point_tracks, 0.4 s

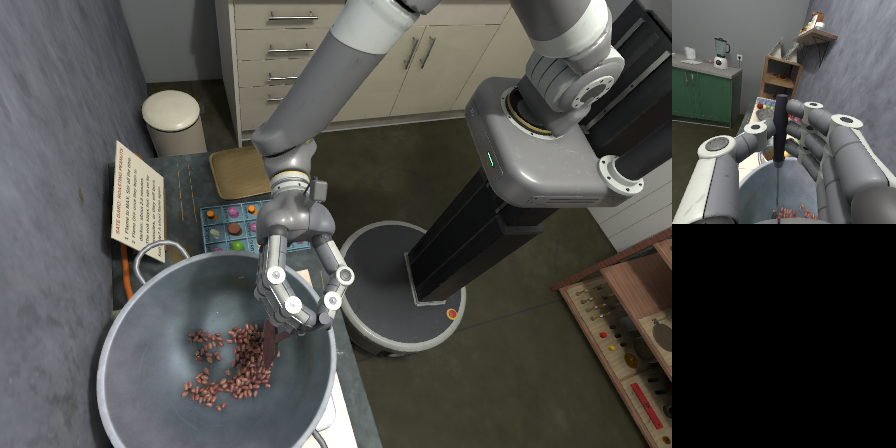R -37 119 486, 17 91 -39, -91 -1 -41, 9, tips 0 -22 175, 30 11 178, 0 11 178, -30 11 178. Base. Camera 950, 18 -48 -86
0: (295.5, 230.2, 0.532)
1: (317.3, 312.5, 0.492)
2: (296.3, 314.6, 0.480)
3: (0.000, -0.022, 0.175)
4: (0.030, 0.011, 0.178)
5: (0.000, 0.011, 0.178)
6: (-0.030, 0.011, 0.178)
base: (0.000, 0.000, 0.000)

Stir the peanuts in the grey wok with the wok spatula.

0: (310.2, 224.7, 0.515)
1: (328.9, 311.1, 0.483)
2: (314.2, 313.0, 0.476)
3: (0.000, 0.007, 0.161)
4: (0.030, -0.004, 0.171)
5: (0.000, -0.007, 0.169)
6: (-0.030, -0.002, 0.172)
